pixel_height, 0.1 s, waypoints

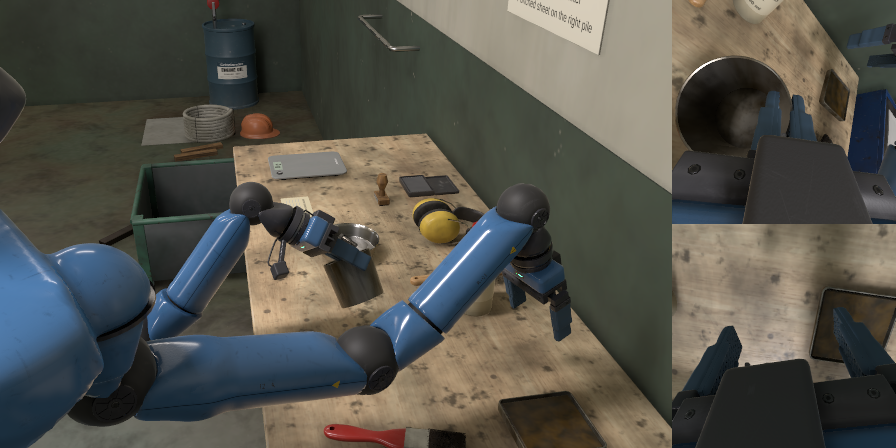R 334 665 927, 27 95 14, 47 0 -88, 94. L 40 640 1057, 85 53 0, 34 -56 -76, 11. Camera 812, 0 47 88, 100 0 0

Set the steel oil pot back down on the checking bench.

R539314147500498501500 L360294144534516517490
